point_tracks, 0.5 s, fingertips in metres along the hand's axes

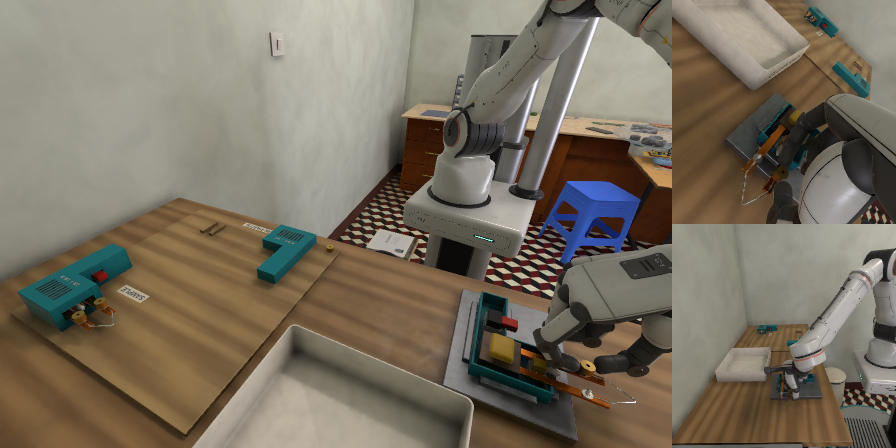R 335 196 434, -1 86 51, -96 -15 23, 9, tips 21 45 154, 30 85 157, 9 63 98, -14 59 88, -31 57 79. Base. Camera 433, 0 -86 -51
0: (620.2, 302.1, 0.373)
1: (591.4, 368.9, 0.430)
2: (567.6, 363.7, 0.437)
3 thumb: (0.021, 0.045, 0.154)
4 index: (0.030, 0.085, 0.157)
5 middle: (0.009, 0.063, 0.098)
6 ring: (-0.014, 0.059, 0.088)
7 little: (-0.031, 0.057, 0.079)
base: (0.000, 0.000, 0.000)

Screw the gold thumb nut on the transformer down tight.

0: (620.1, 302.1, 0.373)
1: (587.8, 368.1, 0.431)
2: (571.1, 364.4, 0.436)
3 thumb: (0.016, 0.058, 0.153)
4 index: (0.035, 0.072, 0.154)
6 ring: (-0.014, 0.059, 0.087)
7 little: (-0.031, 0.058, 0.079)
